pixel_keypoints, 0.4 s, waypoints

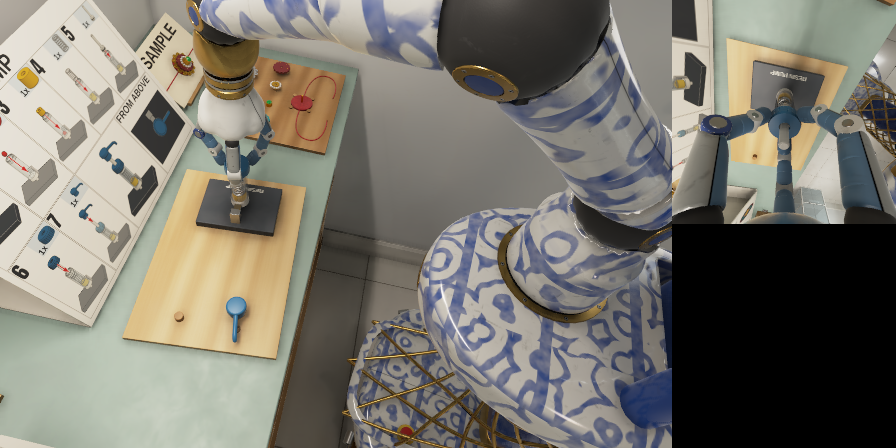R -152 -91 679, -13 55 82, 91 40 -13, 33, tips 0 -25 146, 22 12 146, -20 12 145. Base. Camera 653, 12 -56 -82

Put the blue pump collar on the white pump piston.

R394321500383402499416422500t500498500i501500500m499501500 B500500500
